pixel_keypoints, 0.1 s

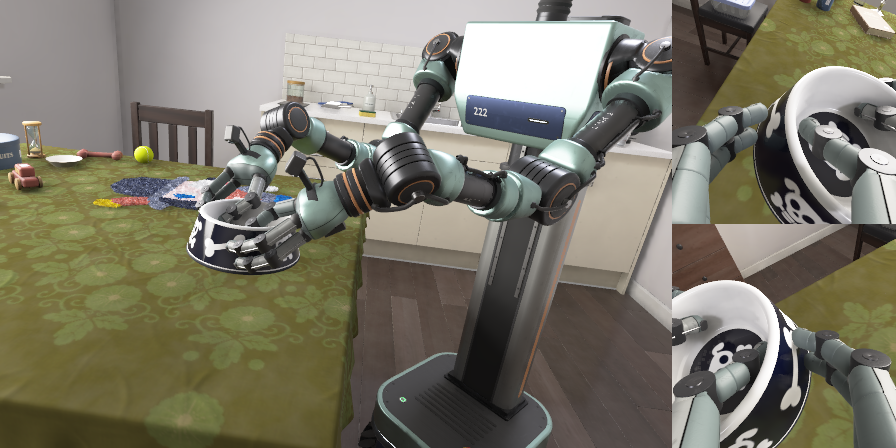R -186 -11 676, -39 75 -54, -86 -9 50, 18, tips 0 -16 145, 12 14 146, -12 24 146. L -124 23 581, -90 39 18, -6 -52 85, 30, tips 0 21 145, 12 -21 146, -12 -30 146. Camera 417, 10 -93 -34

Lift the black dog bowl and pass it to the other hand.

R419410500387487505377486494t500522489i500484493m500483494 L487472501410508504406542497t500503500i500498500m500504500
